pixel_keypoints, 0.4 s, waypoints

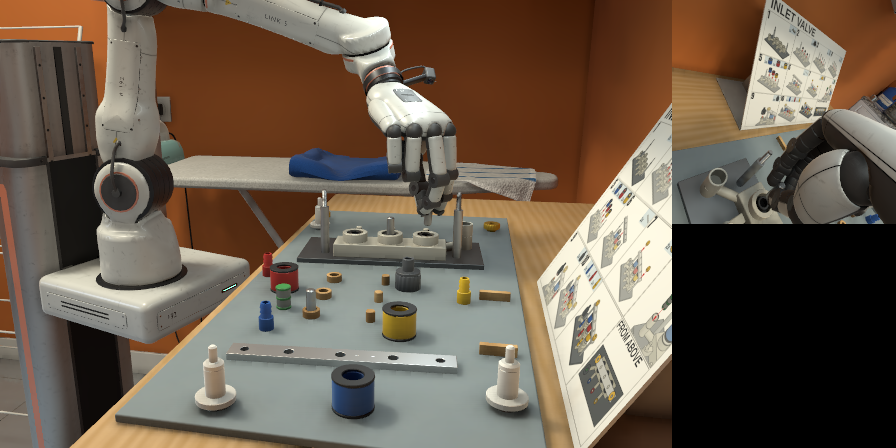R 141 -33 955, 6 99 15, 42 11 -90, 0, tips 22 56 176, 34 78 178, 9 76 177, -14 60 80, -31 60 73. Base. Camera 320, -1 -97 -26

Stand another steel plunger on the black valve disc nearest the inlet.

R582354507585470503592470503t500508497i499496499m499497499r500500500l501500500 B500500500
